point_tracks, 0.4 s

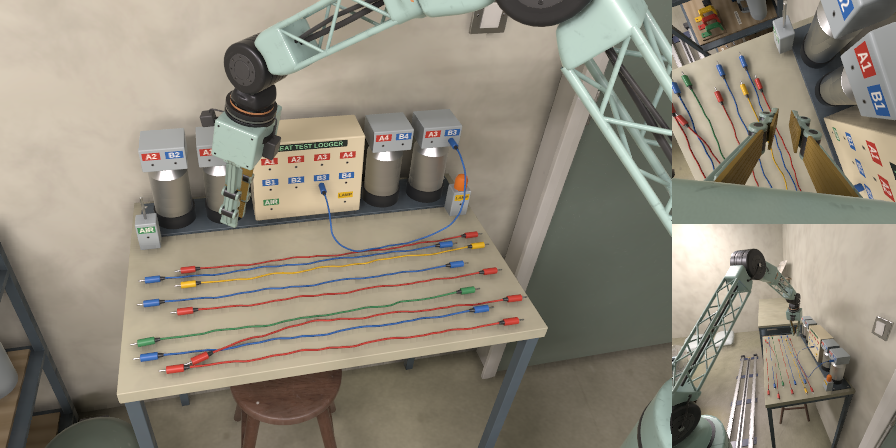R -208 -27 1153, -24 70 67, 29 -60 74, 24. Base. Camera 847, 4 -77 -63
0: (240.5, 164.2, 1.073)
1: (228.2, 216.1, 1.137)
2: (237.4, 203.6, 1.169)
base: (0.000, 0.000, 0.000)

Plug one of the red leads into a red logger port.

0: (212.3, 183.7, 1.077)
1: (202.7, 237.2, 1.134)
2: (206.5, 223.3, 1.167)
